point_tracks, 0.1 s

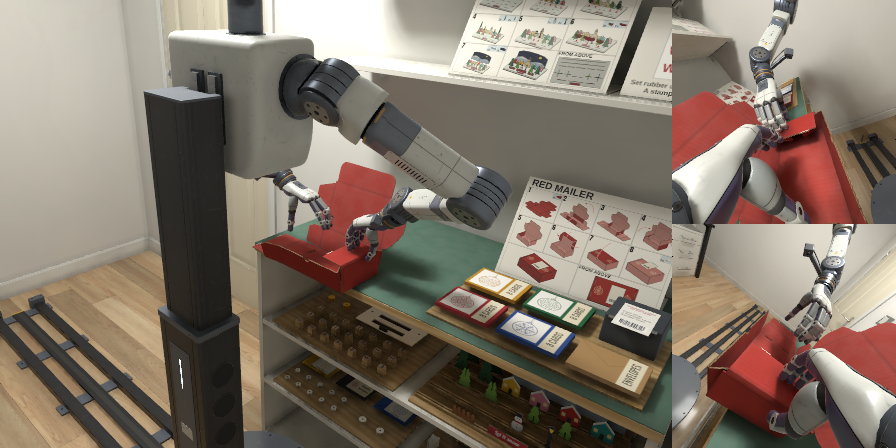R 66 76 1445, -16 85 50, -72 -44 53, 48, tips 15 16 124, 21 78 125, 4 80 126, -13 79 121, -28 80 109. L -83 8 1522, 13 98 14, -88 5 48, 96, tips 15 12 123, 21 -105 124, 4 -106 125, -13 -107 122, -28 -104 102. Base. Camera 1590, 4 -92 -40
0: (367.1, 212.9, 1.385)
1: (368.2, 256.3, 1.427)
2: (350.0, 244.7, 1.463)
3: (0.015, 0.016, 0.124)
4: (0.021, 0.078, 0.125)
5: (0.004, 0.080, 0.126)
6: (-0.013, 0.079, 0.121)
7: (-0.028, 0.080, 0.109)
10: (300.8, 184.7, 1.505)
11: (289.7, 226.6, 1.550)
12: (323.8, 224.9, 1.494)
13: (0.015, 0.012, 0.123)
14: (0.021, -0.105, 0.124)
15: (0.004, -0.106, 0.125)
16: (-0.013, -0.107, 0.122)
17: (-0.028, -0.104, 0.102)
base: (0.000, 0.000, 0.000)

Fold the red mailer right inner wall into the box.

0: (367.7, 215.2, 1.386)
1: (368.6, 258.6, 1.427)
2: (351.2, 247.8, 1.462)
3: (0.015, 0.017, 0.124)
4: (0.020, 0.078, 0.126)
5: (0.004, 0.074, 0.126)
10: (298.9, 184.7, 1.503)
11: (287.6, 227.9, 1.536)
12: (323.9, 223.7, 1.493)
13: (0.016, 0.011, 0.123)
14: (0.021, -0.106, 0.124)
15: (0.004, -0.106, 0.126)
